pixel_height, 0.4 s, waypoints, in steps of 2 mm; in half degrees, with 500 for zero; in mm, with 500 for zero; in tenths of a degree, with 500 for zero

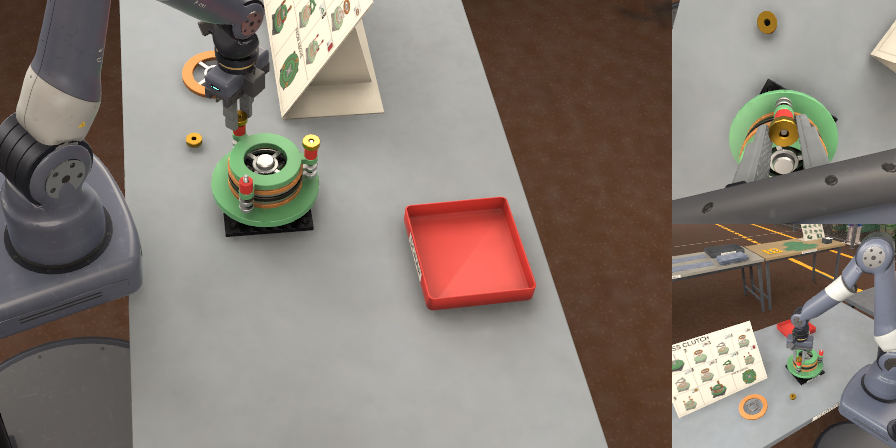R -97 1332 1334, 0 100 0, 57 0 82, 28. Base. Camera 2277, 4 77 64, 100 -5 0

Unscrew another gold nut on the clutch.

R238114473499399500472 B500500500
